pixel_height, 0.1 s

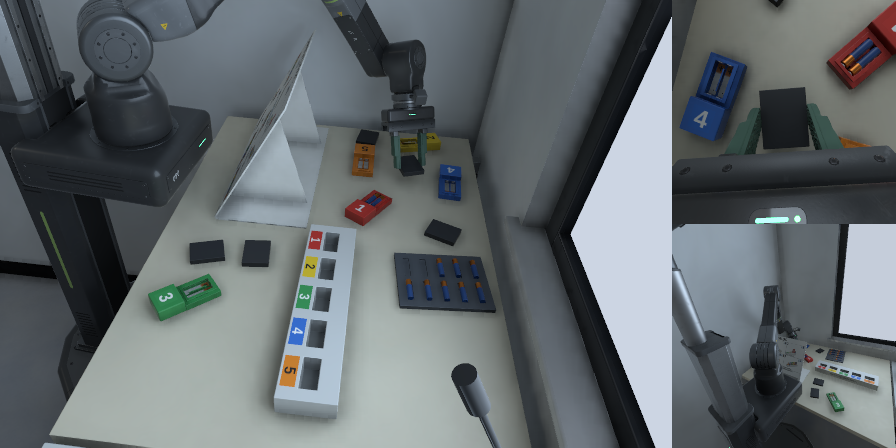R 201 618 974, 12 90 -42, -96 1 -27, 49. Base. Camera 675, 3 64 77, 100 -5 0

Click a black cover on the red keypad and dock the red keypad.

R401161072502531501490
